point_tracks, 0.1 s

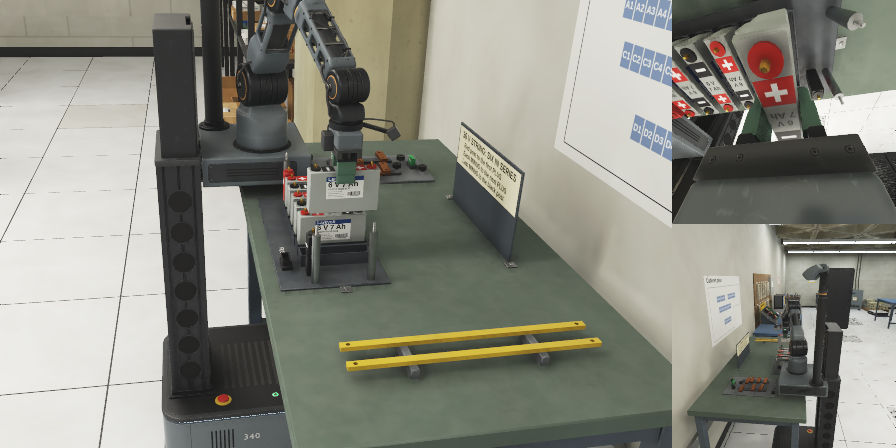R 16 -105 1481, -4 90 43, 20 42 -88, 34. Base. Camera 739, 4 -90 -42
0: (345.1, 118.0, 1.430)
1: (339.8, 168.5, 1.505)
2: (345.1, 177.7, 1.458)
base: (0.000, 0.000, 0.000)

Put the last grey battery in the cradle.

0: (340.0, 138.1, 1.442)
1: (336.5, 190.1, 1.502)
2: (338.4, 193.8, 1.485)
